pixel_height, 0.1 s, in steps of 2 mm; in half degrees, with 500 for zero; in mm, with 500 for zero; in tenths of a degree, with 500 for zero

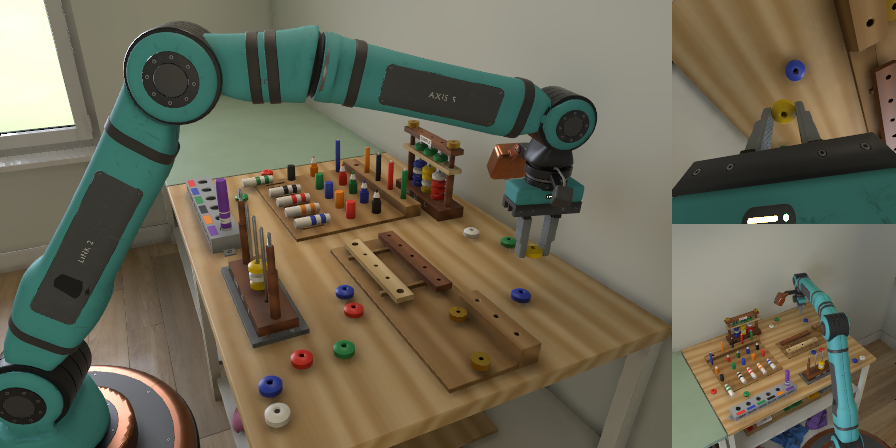R 329 421 736, 0 100 0, -99 0 -12, 31. Base. Camera 1258, -1 45 89, 100 1 0

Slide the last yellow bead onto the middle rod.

R491235432500523500469 B500500500
